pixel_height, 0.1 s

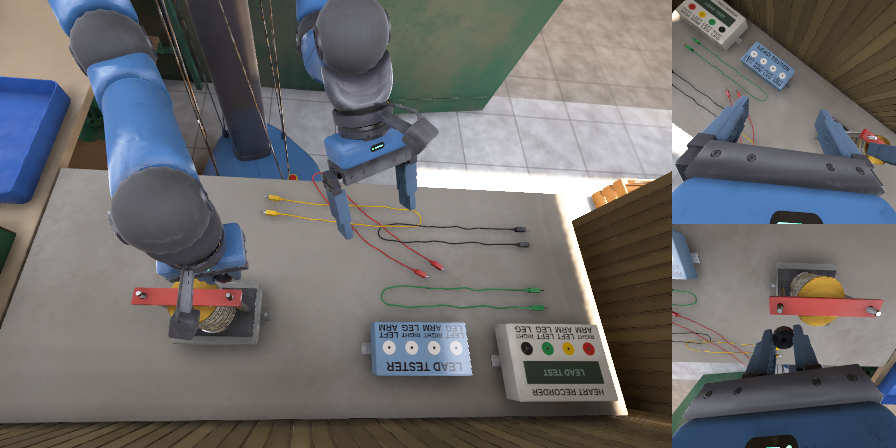R -123 491 116, 0 100 0, -98 0 -21, 27. L 98 411 187, 27 81 -53, -89 -1 -46, 94. Camera 780, 9 92 38, 100 -10 0

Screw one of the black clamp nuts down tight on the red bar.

R220271291500491500473 L376212369
